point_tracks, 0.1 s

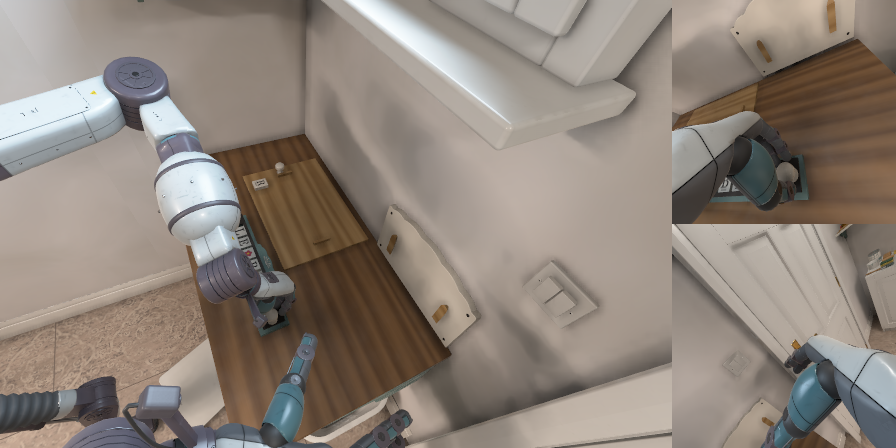R 18 200 398, 50 -31 81, 77 58 -25, 119, tips 21 -14 152, 30 130 154, 6 130 155. L -163 225 810, -23 73 65, -64 39 -66, 32, tips 21 -32 153, 33 -84 155, 9 -85 155. Base. Camera 855, 9 -62 -78
0: (290.5, 474.7, 0.301)
1: (307.3, 345.6, 0.416)
2: (395.0, 425.0, 0.381)
3: (0.021, -0.014, 0.152)
4: (0.030, 0.130, 0.154)
5: (0.006, 0.130, 0.155)
10: (275.8, 283.1, 0.732)
11: (262.6, 317.8, 0.792)
12: (278.6, 306.0, 0.827)
13: (0.021, -0.032, 0.153)
14: (0.033, -0.084, 0.155)
15: (0.009, -0.085, 0.155)
base: (0.000, 0.000, 0.000)

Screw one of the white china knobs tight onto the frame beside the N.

0: (290.9, 474.7, 0.300)
1: (307.6, 345.5, 0.415)
2: (395.4, 424.8, 0.380)
10: (271.0, 280.9, 0.733)
11: (266.7, 320.2, 0.790)
12: (274.1, 303.3, 0.830)
